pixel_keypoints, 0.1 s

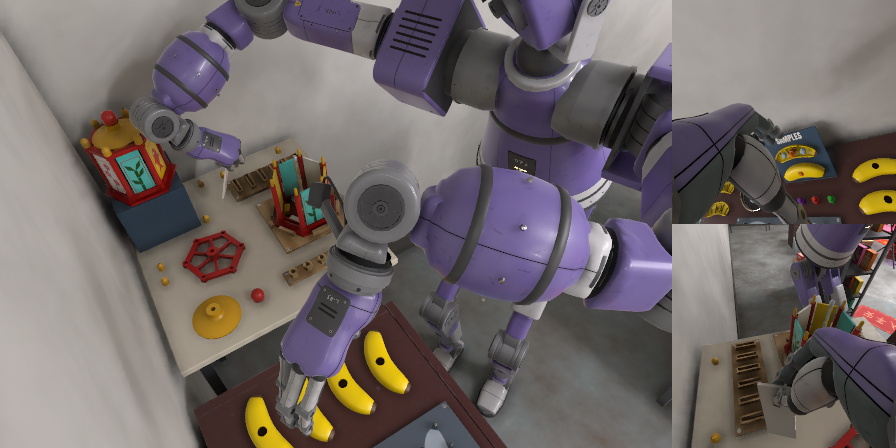R -243 -144 1075, -10 24 97, 99 11 7, 0, tips 15 42 124, 24 54 125, 6 54 126, -10 43 56. L -16 165 548, 8 66 75, 61 -62 48, 96, tips 15 12 123, 21 -106 124, 4 -106 125, -13 -107 122. Base. Camera 1632, -8 -66 -75

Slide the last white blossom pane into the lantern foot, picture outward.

R380371497386405498395409496t507545470i494476487m498476484r500499501 L472632500 B500500500
